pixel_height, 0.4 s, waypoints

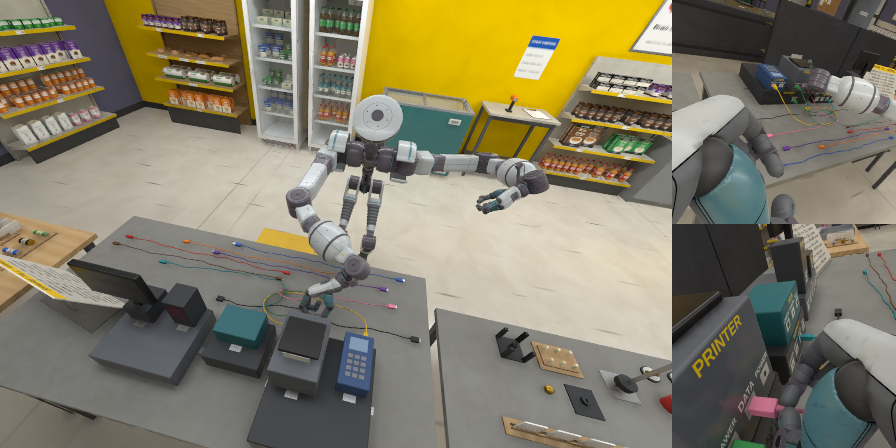R -8 900 467, -16 74 -65, -97 -1 24, 0, tips 23 49 132, 27 69 135, 9 54 87. L 700 667 930, -68 65 35, 45 -1 89, 10, tips 24 -36 133, 26 -80 135, 9 -55 93. Base. Camera 1013, 6 67 74, 100 -9 0

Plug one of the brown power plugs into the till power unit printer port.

R313319115500500500514t502484502i499511500m500500506 L476204346500500500499t500500500i500500500m500500499 B500500500
